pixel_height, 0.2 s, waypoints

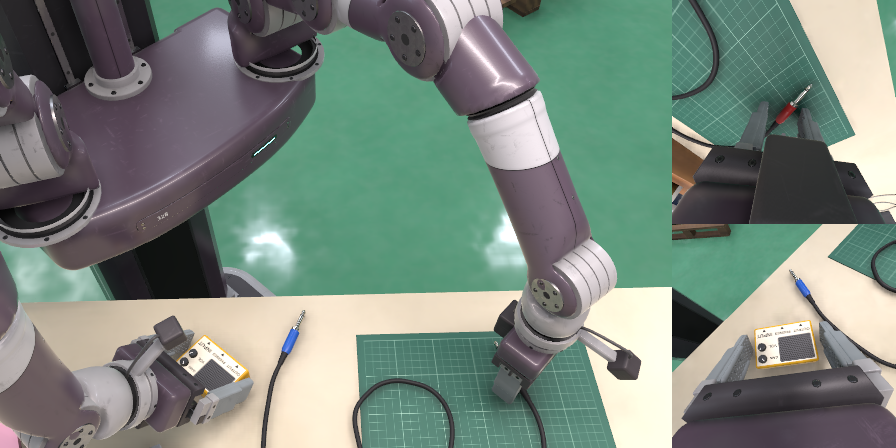R -153 716 351, 47 68 56, 77 -1 -64, 94. L 226 733 345, -1 100 1, 70 0 72, 44. Base. Camera 749, 0 78 63, 100 0 0

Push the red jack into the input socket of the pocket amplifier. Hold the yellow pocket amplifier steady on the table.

R212365028500500500500 L516376012500500500500 B500500500
